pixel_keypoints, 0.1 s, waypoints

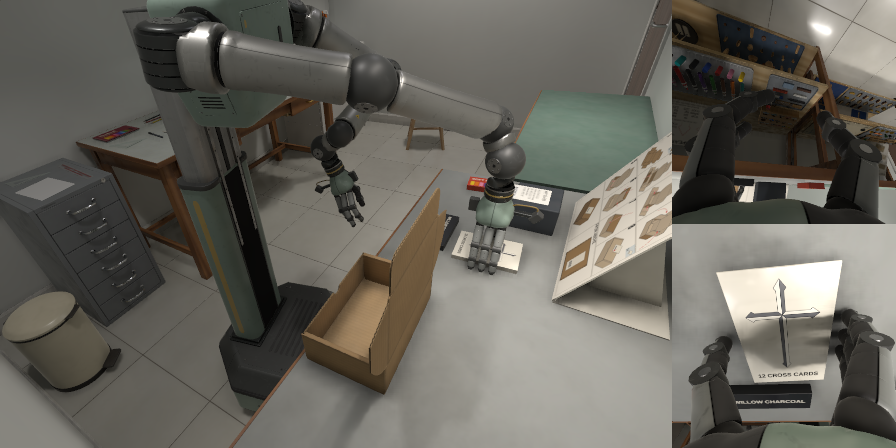R 371 57 888, 9 81 58, -48 55 -69, 126, tips 0 -73 145, 23 71 147, 0 71 147, -23 72 147. L 71 -45 1183, 47 78 41, 30 -57 76, 99, tips 0 49 145, 23 -19 146, 0 -69 146, -23 -47 147. Base. Camera 1388, -9 -81 -58

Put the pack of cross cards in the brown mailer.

R657473499655508499643562500t500500501i500499500m500500500r500500500 L504432500525464500516494500t500500500i500500500m500500500r500500500 B501501501
